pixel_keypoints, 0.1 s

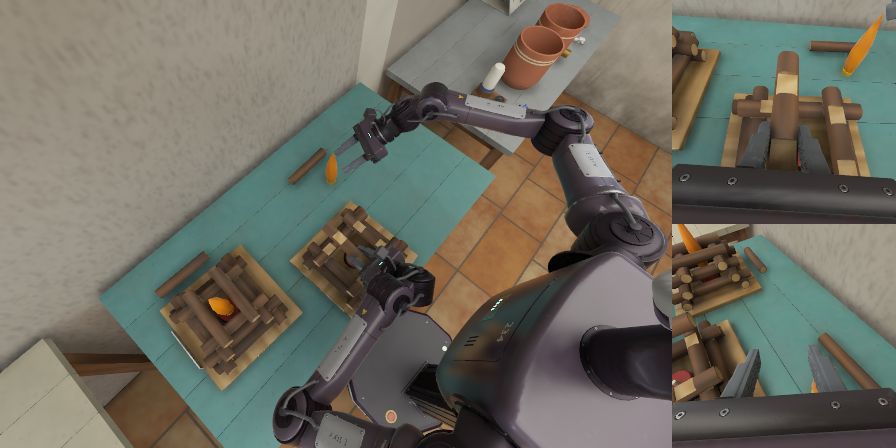R 19 -181 895, -78 47 41, -34 -87 35, 52. L 56 82 832, -57 -26 78, 71 -64 31, 29. Base. Camera 964, 5 -39 -92

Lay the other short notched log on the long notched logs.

R540367500510419500501389500 L551570500522540494518548505 B494498527
